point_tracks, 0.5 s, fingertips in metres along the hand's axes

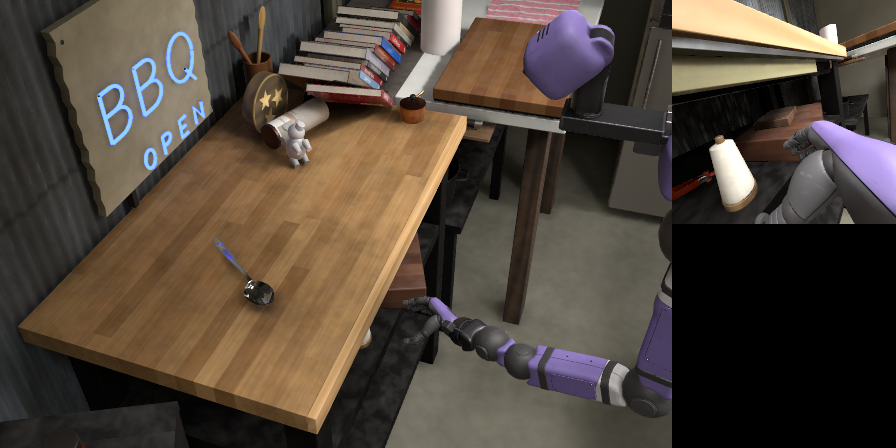R 170 232 1740, -79 35 50, 5 -77 63, 87, tips 15 -4 122, 21 98 121, 4 99 123, -13 100 119, -28 97 101. Base. Camera 1982, -5 -78 -63
0: (451.2, 306.0, 1.680)
1: (407.2, 340.8, 1.706)
2: (406.9, 302.0, 1.774)
3 thumb: (0.015, -0.004, 0.122)
4 index: (0.021, 0.098, 0.121)
5 middle: (0.004, 0.099, 0.123)
6 ring: (-0.013, 0.100, 0.119)
7 little: (-0.028, 0.097, 0.101)
base: (0.000, 0.000, 0.000)

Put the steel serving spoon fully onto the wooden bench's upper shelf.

0: (454.5, 301.2, 1.656)
1: (410.7, 332.1, 1.692)
2: (408.3, 303.0, 1.737)
3 thumb: (0.015, 0.010, 0.122)
4 index: (0.021, 0.073, 0.123)
5 middle: (0.004, 0.086, 0.123)
6 ring: (-0.013, 0.086, 0.119)
7 little: (-0.027, 0.088, 0.105)
